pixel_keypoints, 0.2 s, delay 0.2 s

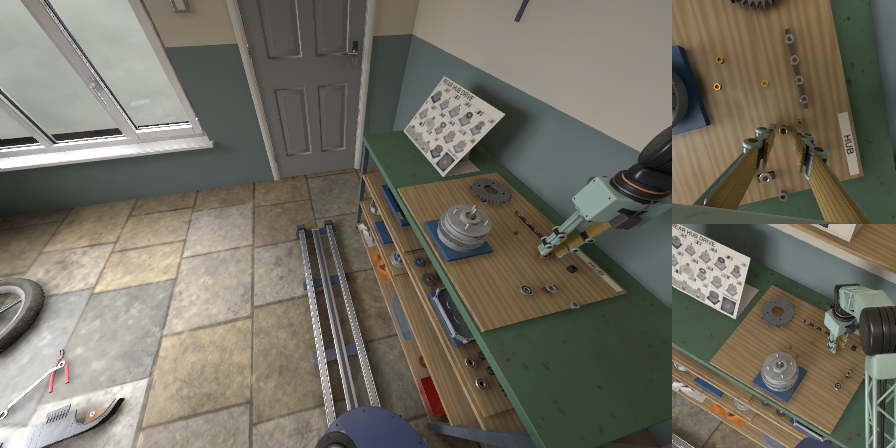R 675 75 692, 0 64 77, 98 14 -11, 34. Camera 647, 0 -64 -77

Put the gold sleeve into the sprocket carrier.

R746500509704535508723539508
